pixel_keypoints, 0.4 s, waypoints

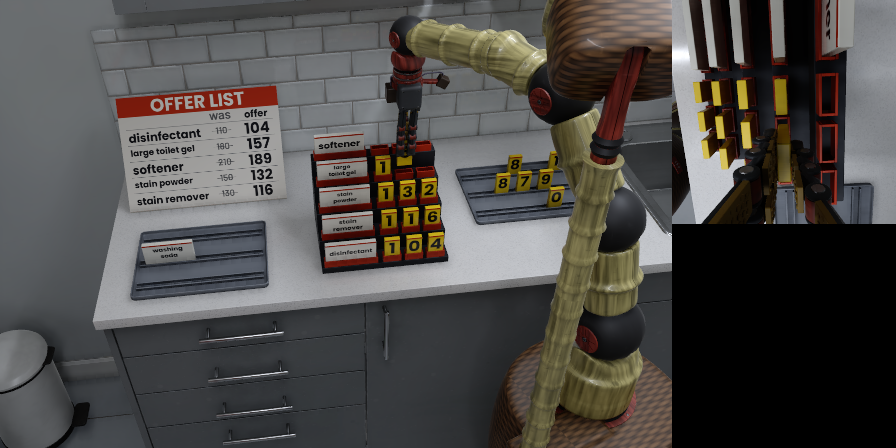R 162 -184 1645, 3 77 64, -11 -63 77, 11. Base. Camera 1142, -3 -77 -63

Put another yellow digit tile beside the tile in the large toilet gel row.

R569324505567394508566386502
